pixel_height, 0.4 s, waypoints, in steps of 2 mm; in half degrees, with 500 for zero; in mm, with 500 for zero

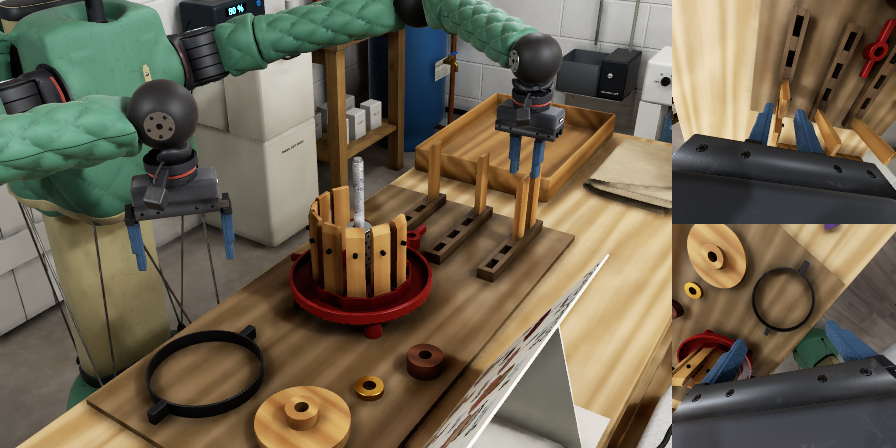R -229 533 874, 0 100 0, -98 0 -19, 110. L 331 588 1236, 1 100 1, -81 0 58, 30. Camera 1629, -2 49 87, 100 3 0

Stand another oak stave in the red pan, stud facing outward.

R185254548 L522186502
